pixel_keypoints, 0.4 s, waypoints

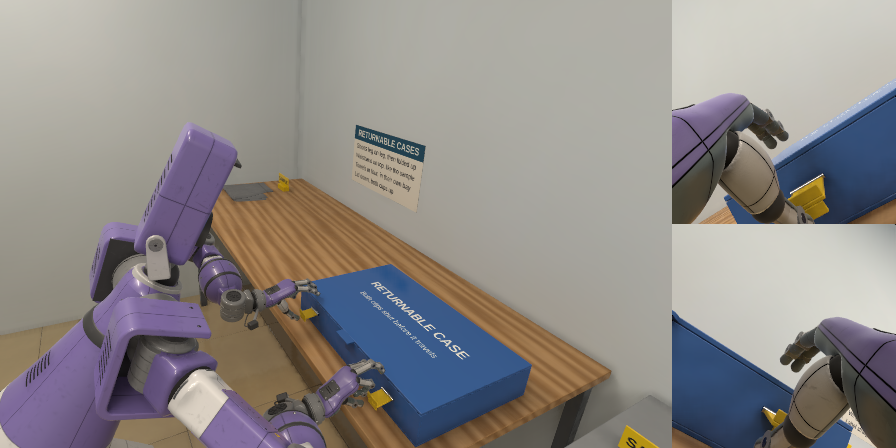R 76 376 987, 75 31 59, 45 -88 -11, 81, tips 15 -1 124, 23 95 125, 7 95 125, -10 40 66. L -91 242 1277, 63 49 60, -60 80 -2, 81, tips 15 2 124, 24 -95 126, 6 -95 126, -10 -40 66. Base. Camera 789, 6 -93 -37

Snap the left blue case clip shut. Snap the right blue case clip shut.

R498744483526779485547721484t500499500i500500500m500501500r500500500 L433611502458647506475600495t500501500i500499500m500500500r500500500 B500500500
